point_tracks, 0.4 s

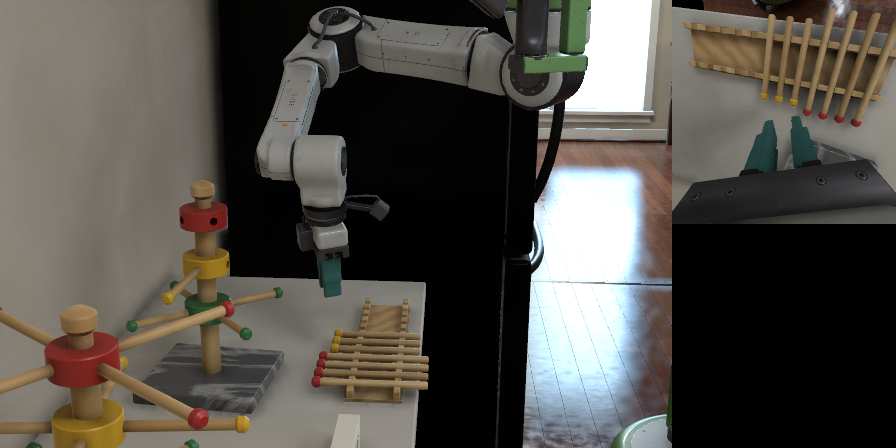R -10 99 1576, 6 88 47, 24 45 -86, 22. Base. Camera 671, -1 -96 -28
0: (324.7, 218.7, 1.519)
1: (326.2, 276.8, 1.594)
2: (332.1, 289.6, 1.558)
base: (0.000, 0.000, 0.000)

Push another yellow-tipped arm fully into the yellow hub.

0: (348.7, 236.5, 1.614)
1: (363.9, 297.8, 1.665)
2: (362.4, 306.6, 1.626)
